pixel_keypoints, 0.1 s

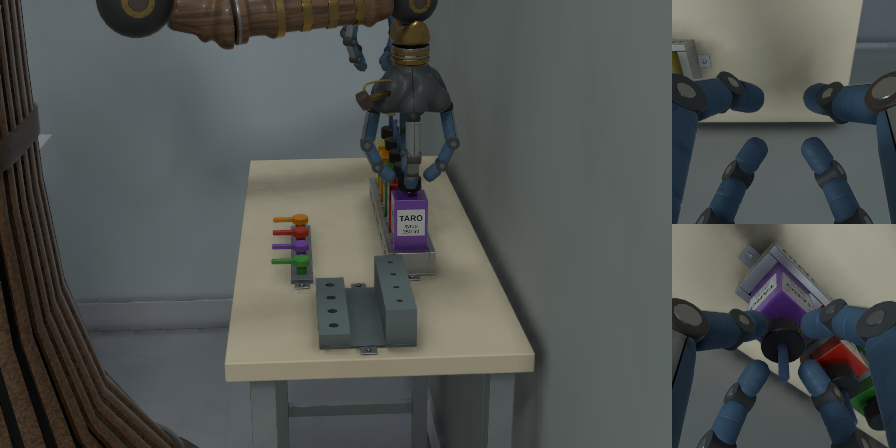R 119 -86 1686, 2 92 39, -2 -39 92, 44, tips 0 -31 179, 32 0 179, -1 32 179, -32 0 179. L 78 -342 2163, 1 94 34, -73 -22 64, 50, tips 0 35 178, 35 0 178, 0 -35 178, -35 1 178. Base. Camera 656, -1 -94 -34

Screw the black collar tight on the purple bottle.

R573315500582430500562411499i499500500m500500499r500500500 L536168500522252501550258499t500500500i501500500m500500500r500500500 B500500500
